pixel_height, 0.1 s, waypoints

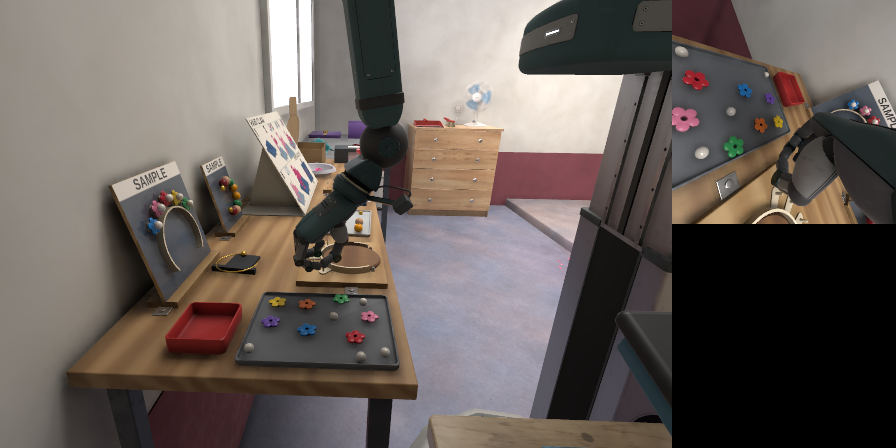R -25 286 566, -2 97 23, -92 8 -39, 0, tips 17 39 106, 19 52 108, 7 43 71. Base. Camera 327, 0 34 94, 100 -1 0

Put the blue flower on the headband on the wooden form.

R317285041484508501517t500486501i498518500m499500503 B501500500
